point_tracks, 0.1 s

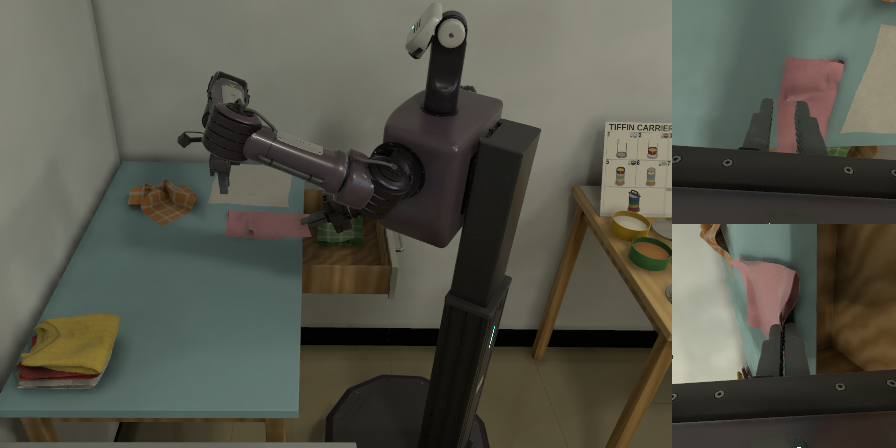R -86 -4 1742, -93 32 18, 36 76 54, 2. L -286 -98 1570, -5 73 68, -2 -68 73, 21. Base. Camera 1868, 4 -82 -57
0: (344.2, 208.3, 1.720)
1: (303.3, 218.8, 1.736)
2: (306.4, 224.7, 1.748)
10: (220.1, 146.4, 1.489)
11: (224.5, 179.7, 1.585)
12: (222.8, 189.8, 1.556)
base: (0.000, 0.000, 0.000)

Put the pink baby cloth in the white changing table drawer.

0: (341.6, 198.2, 1.700)
1: (301.8, 212.4, 1.723)
2: (305.2, 217.6, 1.733)
10: (220.1, 146.4, 1.489)
11: (224.6, 179.7, 1.585)
12: (222.8, 189.8, 1.555)
